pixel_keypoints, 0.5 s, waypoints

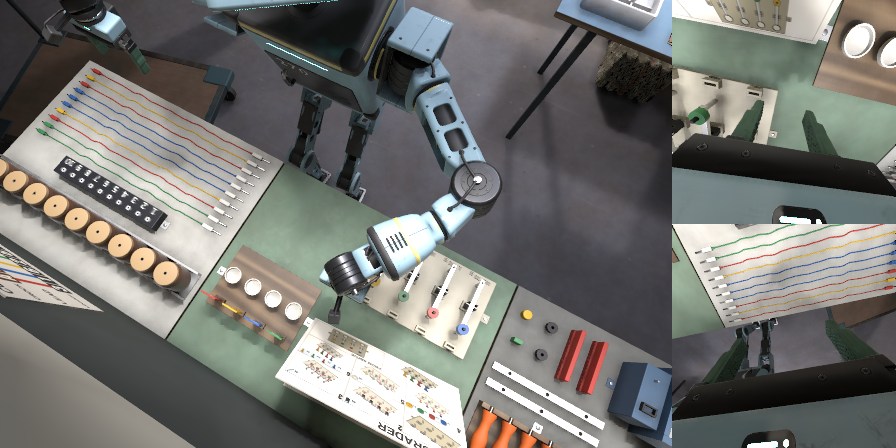R -489 -382 888, 0 31 95, -88 -46 15, 110. L 21 164 981, 1 31 95, -87 -47 16, 55. Base. Camera 1107, 0 -31 -95

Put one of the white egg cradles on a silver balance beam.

R256187500 L452615527446613523470635524 B500500500
